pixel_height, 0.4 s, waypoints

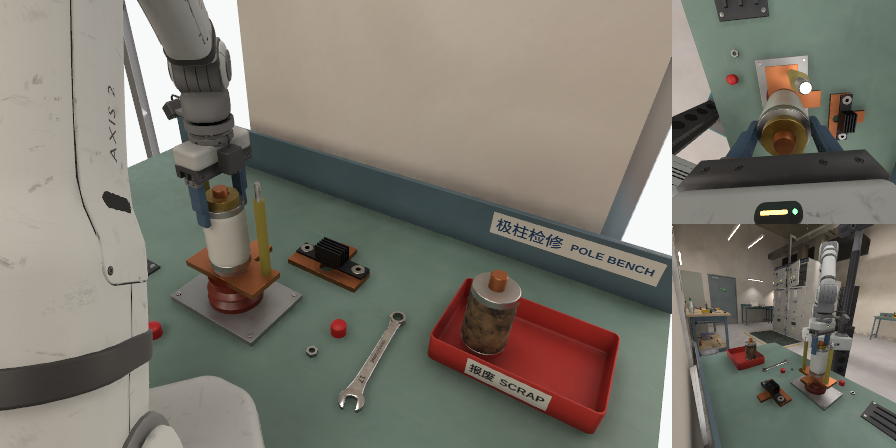R -180 393 624, 0 100 -1, 56 1 83, 70. Base. Camera 594, 0 56 83, 100 0 0

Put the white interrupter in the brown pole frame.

R222208200500500500516
